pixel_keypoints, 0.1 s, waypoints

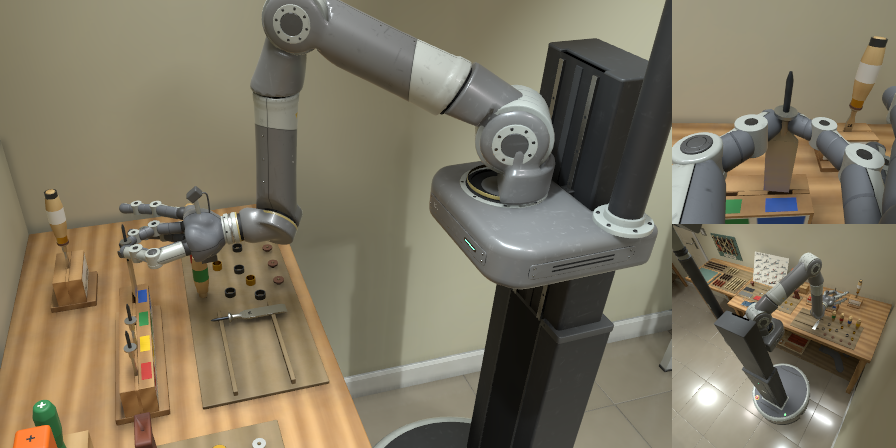R -384 43 1188, -97 18 -13, -21 -53 82, 2, tips 0 -13 174, 30 96 176, 0 12 176, -30 95 176. Base. Camera 1721, 1 -84 -54

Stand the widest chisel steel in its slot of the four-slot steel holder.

R358518504294538504295530500t500533480i500501500m500452466r500500500 B500500501
